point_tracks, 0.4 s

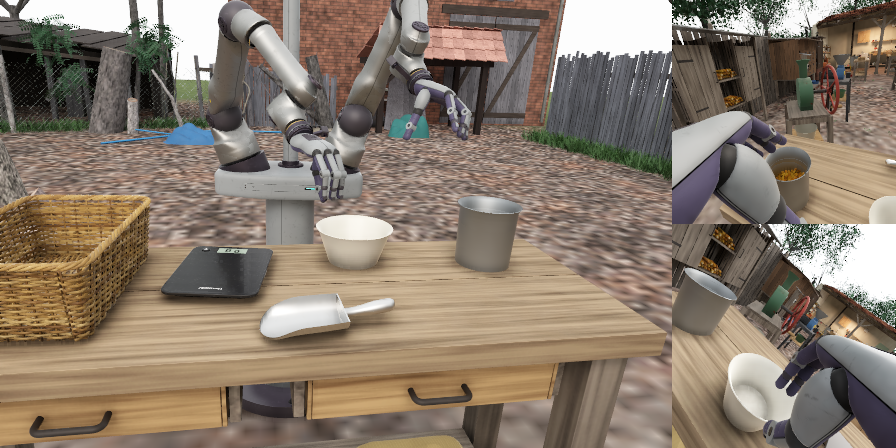R -14 -66 1029, 15 99 2, 50 -6 -86, 40, tips 17 23 137, 25 80 138, 6 80 138, -14 81 134. L 220 -210 1060, -21 95 -23, -79 -2 61, 106, tips 17 12 136, 28 -115 137, 5 -116 138, -18 -116 134. Camera 1139, 4 -95 -32
0: (320.2, 139.3, 1.026)
1: (322.1, 194.5, 1.055)
2: (335.4, 191.4, 1.003)
3: (0.017, 0.023, 0.137)
4: (0.025, 0.080, 0.138)
5: (0.006, 0.080, 0.138)
6: (-0.014, 0.081, 0.134)
10: (439.4, 84.6, 1.088)
11: (406.8, 133.5, 1.098)
12: (457.4, 128.1, 1.022)
13: (0.017, 0.012, 0.136)
14: (0.028, -0.115, 0.137)
15: (0.005, -0.116, 0.138)
16: (-0.018, -0.116, 0.134)

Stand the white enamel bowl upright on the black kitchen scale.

0: (321.8, 140.7, 1.027)
1: (323.3, 195.9, 1.055)
2: (337.2, 192.8, 1.004)
4: (0.025, 0.079, 0.138)
5: (0.005, 0.080, 0.138)
6: (-0.015, 0.081, 0.134)
10: (439.5, 84.6, 1.088)
11: (406.9, 133.5, 1.098)
12: (457.4, 128.2, 1.022)
